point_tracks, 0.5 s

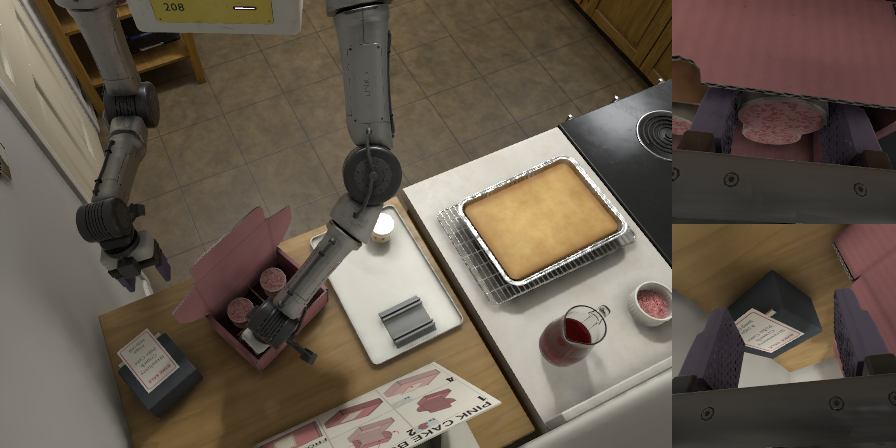R -382 107 1173, 23 66 72, 95 -30 -3, 66. L -154 228 1221, -22 26 94, -69 64 -34, 57. Base. Camera 1242, 0 -48 -88
0: (117.8, 237.8, 1.087)
1: (127.4, 281.5, 1.175)
2: (167.1, 269.2, 1.172)
10: (268.9, 324.8, 1.108)
11: (248.8, 343.4, 1.208)
12: (275.5, 317.7, 1.234)
base: (0.000, 0.000, 0.000)

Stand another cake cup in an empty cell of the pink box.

0: (117.9, 237.9, 1.087)
1: (127.4, 281.6, 1.175)
2: (167.1, 269.3, 1.172)
10: (269.7, 326.6, 1.117)
11: (247.1, 347.6, 1.214)
12: (278.7, 317.0, 1.246)
